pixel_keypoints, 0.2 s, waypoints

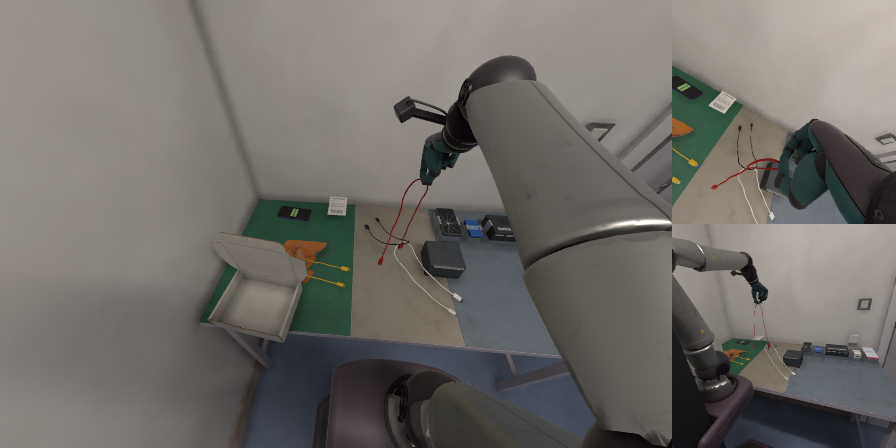R 197 -97 505, -4 70 71, 20 -69 69, 0, tips 17 38 107, 19 49 108, 7 45 63, -10 43 56, -22 42 51. Base. Camera 729, 0 -68 -73

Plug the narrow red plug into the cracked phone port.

R601363464582448468581440469t504526481i505478480m500499501r500500500l501499500 B500500500
